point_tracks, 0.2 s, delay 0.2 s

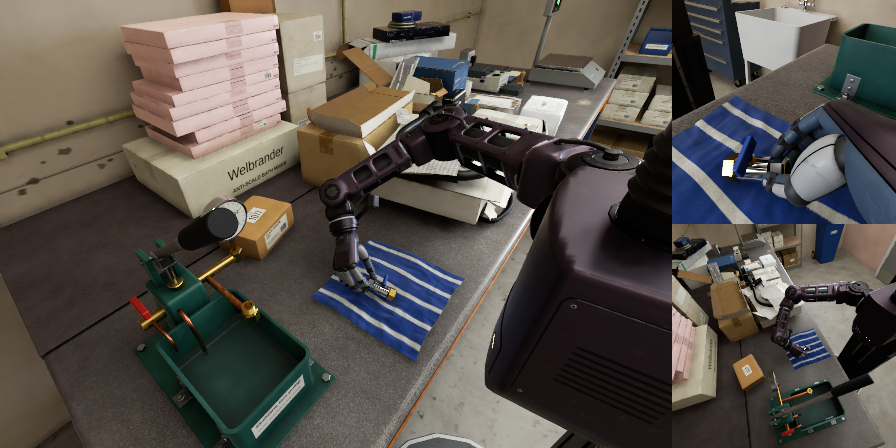R 73 122 699, 58 76 30, -39 58 -72, 15, tips 14 26 104, 18 52 105, 3 56 106, -10 49 103, -23 51 92. Camera 571, -4 -79 -62
0: (336.9, 238.2, 0.663)
1: (371.8, 274.2, 0.711)
2: (366.6, 285.8, 0.686)
3: (0.014, 0.026, 0.104)
4: (0.018, 0.052, 0.105)
5: (0.003, 0.056, 0.106)
6: (-0.010, 0.049, 0.103)
7: (-0.023, 0.051, 0.092)

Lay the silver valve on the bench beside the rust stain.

0: (333.3, 242.8, 0.675)
1: (366.7, 280.2, 0.718)
2: (363.6, 287.0, 0.703)
3: (0.014, 0.036, 0.101)
4: (0.017, 0.045, 0.103)
5: (0.004, 0.051, 0.104)
